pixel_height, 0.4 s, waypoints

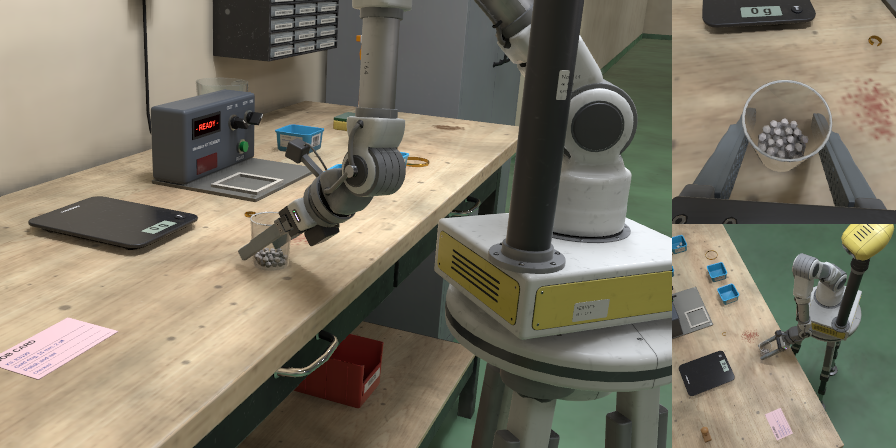R -89 403 1081, -60 62 50, 64 0 77, 56. Camera 427, 1 32 95, 100 -4 0

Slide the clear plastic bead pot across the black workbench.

R268244023500501500498
